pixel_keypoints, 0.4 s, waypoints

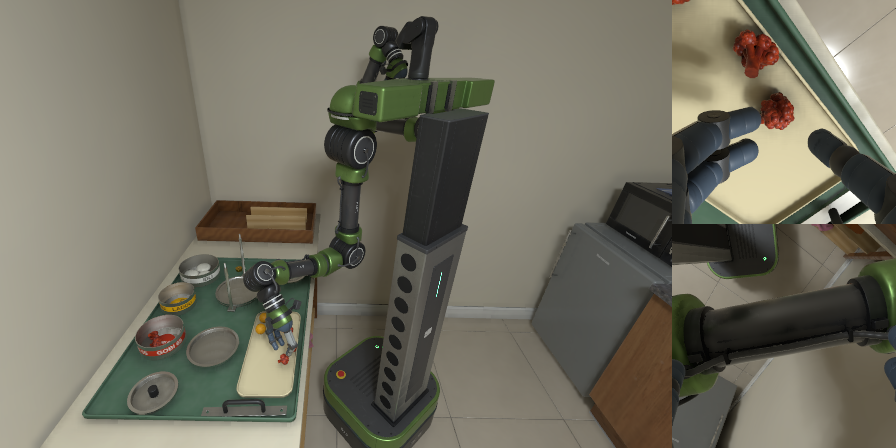R 231 -492 1306, -3 88 48, -66 -37 65, 126, tips 0 -75 146, 12 74 147, -12 74 147. L -158 372 979, 5 91 41, 72 25 -64, 31, tips 0 24 145, 12 -23 147, -12 -24 147. Base. Camera 1697, 3 -88 -48

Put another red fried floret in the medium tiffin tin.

R560267500571320500543313500 L443646511454702505441684515t500509500i500491500m500492500 B500500500
